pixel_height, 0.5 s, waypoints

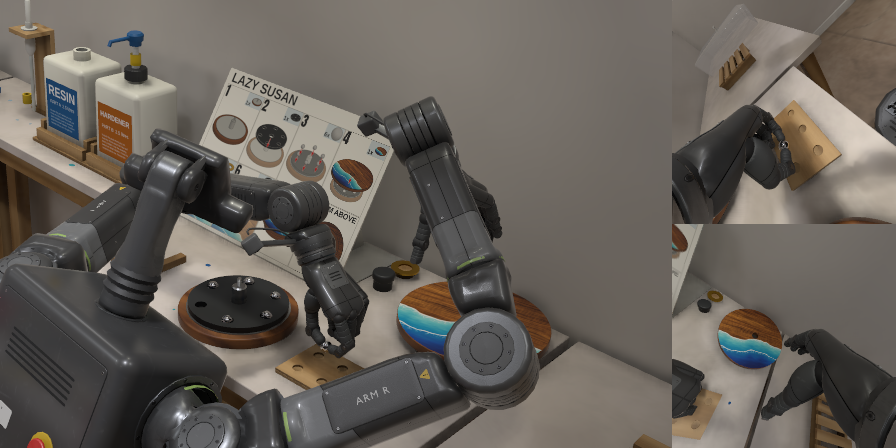R 200 646 1248, 0 100 0, 73 0 69, 96, tips 15 -12 123, 21 106 124, 4 106 125, -13 107 122, -28 104 102. L 50 854 1278, 0 100 0, -66 0 75, 4, tips 18 -32 106, 18 -60 108, 7 -43 69, -10 -40 61, -21 -40 55. Camera 890, 3 45 89, 100 -7 0

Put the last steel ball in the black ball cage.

R444242245 L254322056499527500496t500496497i501507497m500500495r500499496l500500498
